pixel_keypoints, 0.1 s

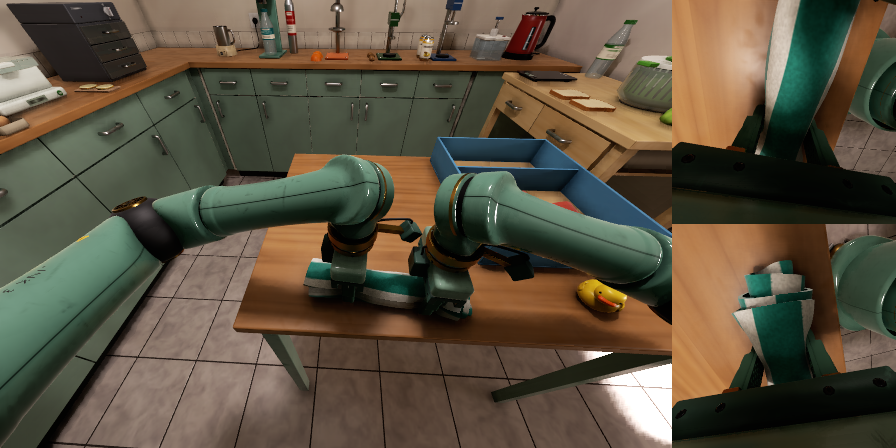R 158 127 404, 0 70 71, -14 71 -69, 44. L 26 109 415, 2 71 71, -16 70 -70, 44. Base. Head 3 46. Camera 396, 0 -70 -72

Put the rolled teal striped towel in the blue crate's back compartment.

R610544499584582495589627505 L515523500511608505515567496 B500500500
